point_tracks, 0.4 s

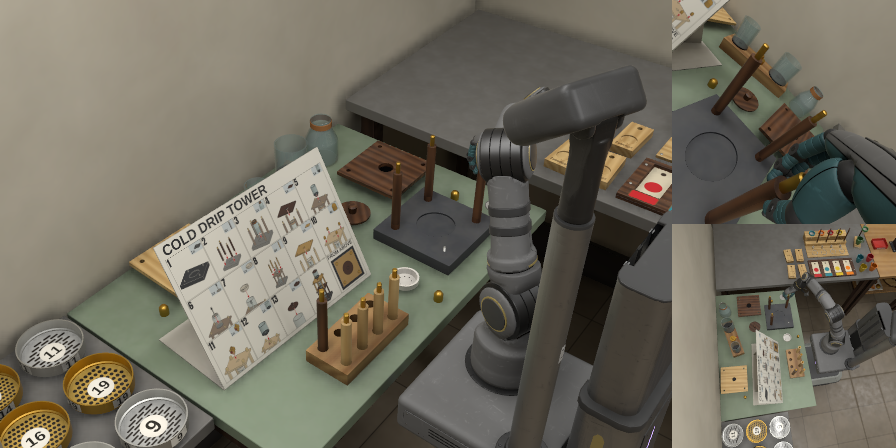R 315 -117 1824, 2 78 63, -78 -38 49, 11, tips 11 27 104, 21 51 105, 8 51 105. Base. Camera 1237, -1 -77 -63
0: (487.3, 120.9, 1.748)
1: (488.2, 171.1, 1.816)
2: (475.6, 166.0, 1.831)
3: (0.011, 0.027, 0.104)
4: (0.021, 0.051, 0.105)
5: (0.008, 0.051, 0.105)
base: (0.000, 0.000, 0.000)

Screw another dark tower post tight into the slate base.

0: (487.8, 121.1, 1.747)
1: (483.2, 171.7, 1.814)
2: (480.6, 166.3, 1.830)
3: (0.016, 0.039, 0.099)
4: (0.018, 0.045, 0.103)
5: (0.005, 0.045, 0.102)
